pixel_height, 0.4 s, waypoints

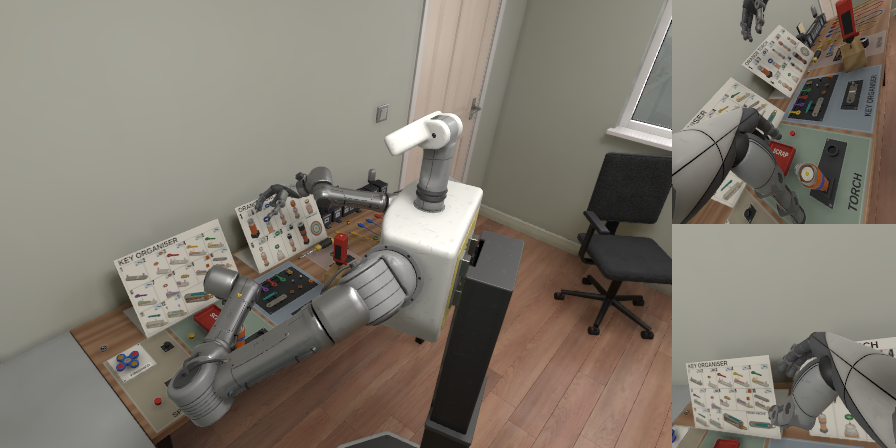R -214 840 1402, -59 64 -49, -64 0 77, 52, tips 13 17 134, 26 85 135, 7 85 135, -11 43 71. L -260 979 1030, 0 100 0, 13 0 -99, 73, tips 9 10 133, 17 -111 135, 7 -47 80, -11 -43 72. Base. Camera 1152, 3 53 85, 100 -5 0

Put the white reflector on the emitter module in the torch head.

R264209311500500500501t500500500i500500500m500500500r500500500 L234310168501508488483t502489501i500514500m500501500r500500500 B500500500
